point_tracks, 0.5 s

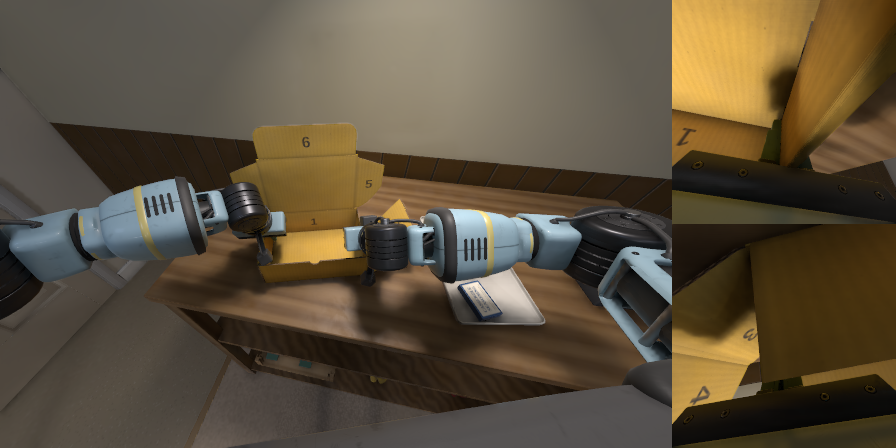R 64 19 584, -10 -8 99, -99 9 -9, 2. L -178 34 609, -5 31 95, -100 6 -7, 10. Base. Head -7 46. Camera 482, 0 -70 -71
0: (371.7, 237.0, 0.465)
1: (363.9, 229.9, 0.585)
2: (355.5, 230.7, 0.583)
10: (257.1, 221.5, 0.495)
11: (263.9, 235.8, 0.608)
12: (274.9, 235.1, 0.610)
base: (0.000, 0.000, 0.000)
head: (-0.119, 0.799)

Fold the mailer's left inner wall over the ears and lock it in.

0: (370.4, 238.9, 0.472)
1: (362.8, 232.0, 0.592)
2: (354.0, 233.0, 0.589)
10: (259.7, 228.9, 0.517)
11: (265.1, 241.3, 0.629)
12: (275.5, 240.6, 0.632)
